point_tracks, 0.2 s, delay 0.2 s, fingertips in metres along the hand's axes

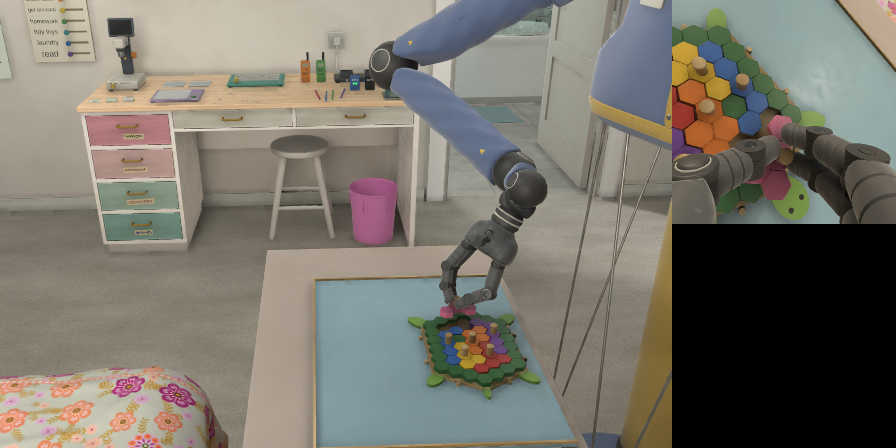R 251 150 1419, -48 84 26, -67 -54 51, 2, tips 0 -14 176, 15 6 176, -15 13 178. Camera 833, -1 -90 -43
0: (487.0, 247.7, 1.387)
1: (459.8, 298.6, 1.413)
2: (451.9, 292.4, 1.424)
3 thumb: (0.000, -0.014, 0.176)
4 index: (0.015, 0.006, 0.176)
5 middle: (-0.015, 0.013, 0.178)

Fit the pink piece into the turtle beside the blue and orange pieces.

0: (487.3, 260.1, 1.363)
1: (456.4, 307.6, 1.403)
2: (450.7, 300.8, 1.416)
3 thumb: (0.000, -0.011, 0.175)
4 index: (0.015, 0.006, 0.177)
5 middle: (-0.015, 0.008, 0.176)
